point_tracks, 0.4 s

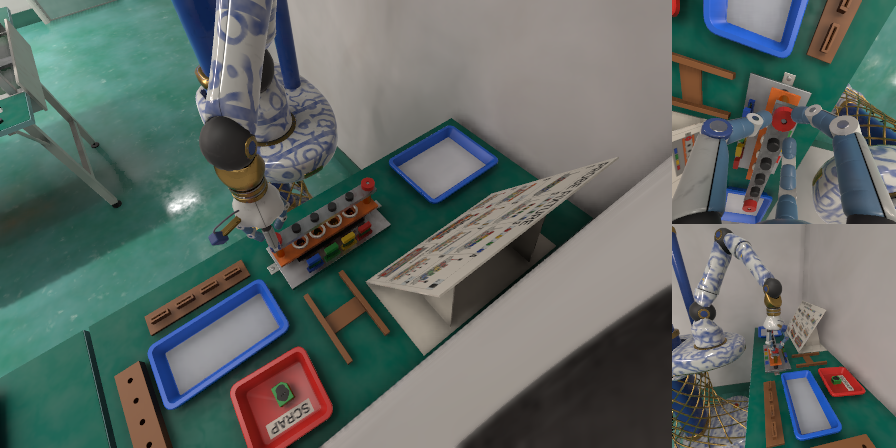R -132 21 635, 6 52 85, -39 -77 50, 32, tips 0 -24 146, 22 5 146, -18 18 146. Base. Camera 678, -5 -53 -85
0: (254.6, 199.1, 0.533)
1: (274.6, 243.6, 0.622)
2: (267.3, 223.6, 0.648)
3: (0.000, -0.024, 0.146)
4: (0.022, 0.005, 0.146)
5: (-0.018, 0.018, 0.146)
base: (0.000, 0.000, 0.000)

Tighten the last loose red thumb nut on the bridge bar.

0: (244.7, 169.7, 0.490)
1: (273.8, 228.2, 0.571)
2: (254.4, 195.8, 0.613)
3: (0.000, -0.043, 0.147)
4: (0.038, 0.021, 0.147)
5: (-0.037, 0.023, 0.147)
